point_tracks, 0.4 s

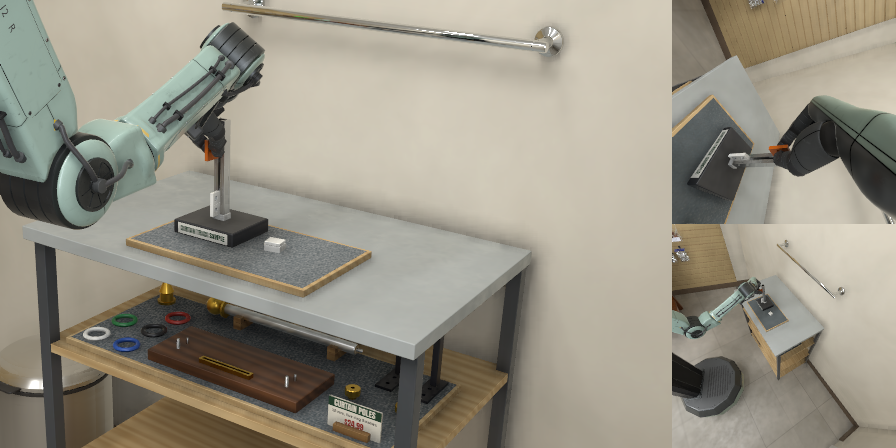R -197 -123 1495, 21 57 79, -79 -38 49, 0, tips 20 44 148, 22 64 151, 8 54 76, -14 52 67. Camera 551, 5 -94 -33
0: (183.9, 92.6, 1.400)
1: (214.3, 146.8, 1.490)
2: (205.1, 142.6, 1.499)
3: (0.020, 0.044, 0.148)
4: (0.022, 0.064, 0.151)
5: (0.008, 0.054, 0.076)
6: (-0.014, 0.052, 0.067)

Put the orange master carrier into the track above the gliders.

0: (184.2, 126.0, 1.416)
1: (214.4, 177.5, 1.506)
2: (205.3, 173.0, 1.516)
3: (0.021, 0.052, 0.146)
4: (0.023, 0.056, 0.148)
